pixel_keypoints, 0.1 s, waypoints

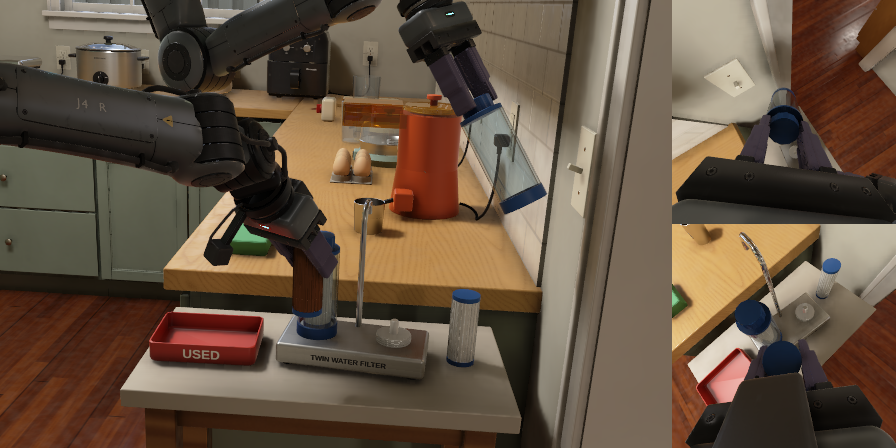R -32 47 981, 37 59 72, 78 21 -58, 41. L 176 -159 960, 44 90 -3, -69 32 -65, 39. Base. Camera 497, 4 -96 -28

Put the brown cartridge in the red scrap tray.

R373468548402541541430554548 L593189500625319504645308497 B500500500
